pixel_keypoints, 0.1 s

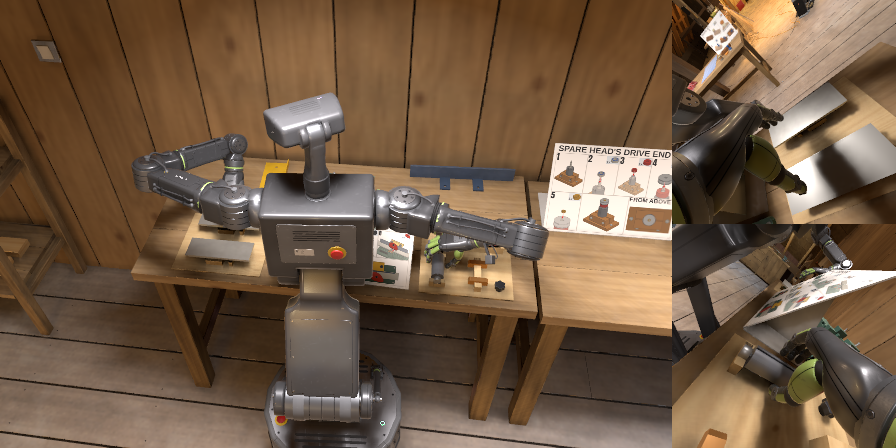R 328 121 1906, -31 62 72, -94 -33 -12, 51, tips 15 15 124, 21 80 125, 4 81 125, -12 82 122, -27 84 110. L -342 -43 1960, 4 69 72, 15 -72 68, 96, tips 15 13 123, 21 -106 124, 4 -106 125, -13 -107 122, -28 -104 102. Base. Camera 1501, -3 -70 -72

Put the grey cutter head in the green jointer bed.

R617524503612563503589552503t500497500i500501500m500500500r500500500l500500500 L389439500400461500390498500 B500500500
